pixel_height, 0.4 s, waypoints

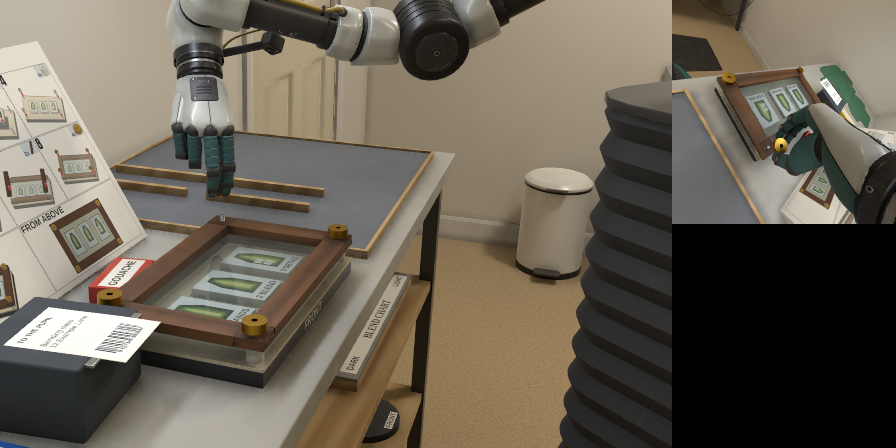R -144 330 1014, 0 100 -1, 22 -1 -97, 18, tips 15 29 124, 24 62 125, 6 62 126, -11 43 56, -22 42 51. Base. Camera 434, 1 35 94, 100 -3 0

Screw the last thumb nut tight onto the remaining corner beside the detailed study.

R218182106500500500485t501512497i499495499m500494498r500500500l501500500 B500500500
